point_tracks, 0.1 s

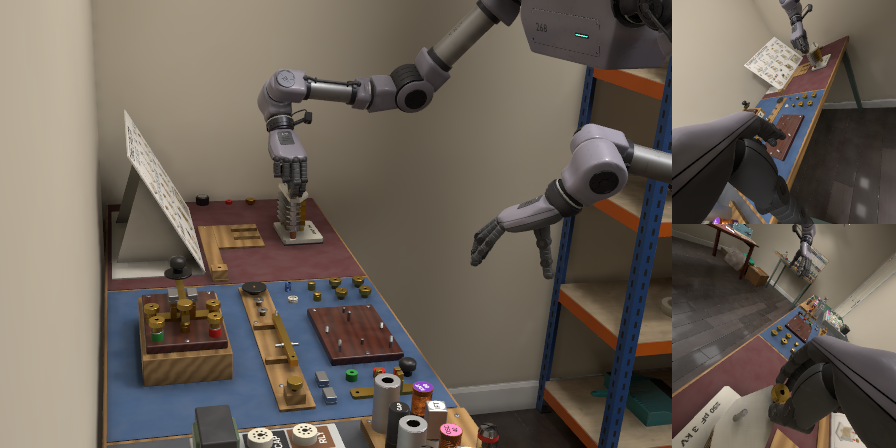R -96 -80 1920, -3 95 31, 37 30 -88, 24, tips 15 25 124, 22 65 125, 5 64 125, -11 40 66, -27 38 59. L 302 67 1413, -10 93 36, 90 23 -36, 96, tips 15 12 123, 26 -105 124, 5 -106 125, -16 -106 122, -40 -102 103. Base. Camera 721, 5 -94 -34
0: (294.1, 137.5, 1.883)
1: (290.2, 186.1, 1.940)
2: (296.4, 191.1, 1.901)
3: (0.015, 0.025, 0.124)
4: (0.022, 0.065, 0.125)
5: (0.005, 0.064, 0.125)
6: (-0.011, 0.040, 0.066)
7: (-0.027, 0.038, 0.059)
10: (525.5, 196.4, 1.369)
11: (546.8, 271.3, 1.392)
12: (479.9, 254.2, 1.434)
13: (0.015, 0.012, 0.123)
14: (0.026, -0.105, 0.124)
15: (0.005, -0.106, 0.125)
16: (-0.016, -0.106, 0.122)
17: (-0.040, -0.102, 0.103)
base: (0.000, 0.000, 0.000)

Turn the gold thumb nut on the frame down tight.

0: (295.9, 137.5, 1.884)
1: (294.4, 186.6, 1.937)
2: (293.2, 190.6, 1.903)
3: (0.016, 0.034, 0.123)
4: (0.022, 0.063, 0.125)
5: (0.005, 0.062, 0.125)
6: (-0.011, 0.040, 0.064)
7: (-0.027, 0.038, 0.058)
10: (525.5, 196.2, 1.370)
11: (546.8, 271.2, 1.392)
12: (479.9, 254.1, 1.434)
